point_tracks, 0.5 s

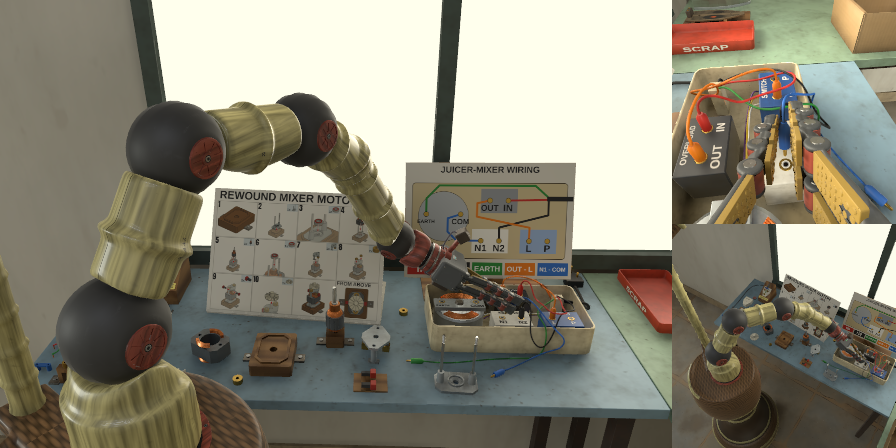R 368 161 1210, 88 47 8, -14 41 -90, 10. Base. Camera 792, -2 -90 -44
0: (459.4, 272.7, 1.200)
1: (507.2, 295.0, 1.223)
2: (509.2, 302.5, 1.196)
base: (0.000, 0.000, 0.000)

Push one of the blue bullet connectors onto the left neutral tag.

0: (458.2, 274.6, 1.202)
1: (506.3, 297.9, 1.221)
2: (507.6, 303.1, 1.202)
